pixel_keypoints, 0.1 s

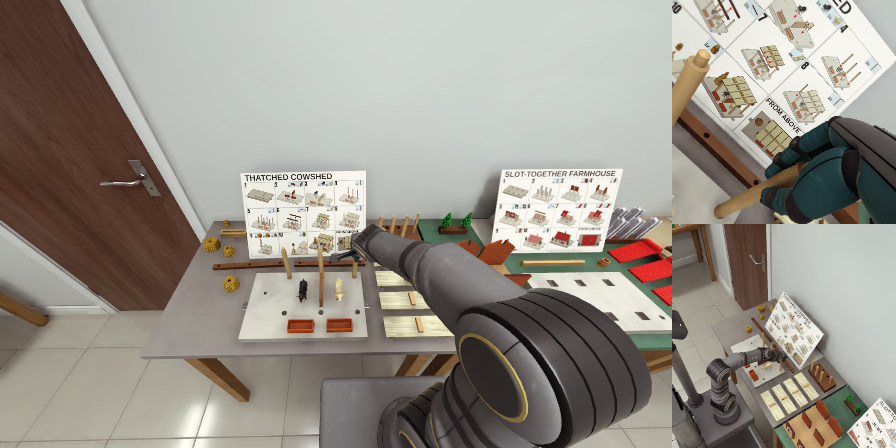R 58 95 682, -1 70 71, -1 -71 70, 6, tips 13 29 104, 20 47 105, 5 49 105. Base. Camera 662, 0 -74 -68

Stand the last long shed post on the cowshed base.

R522505502519550506518543497t500500500 B500500500
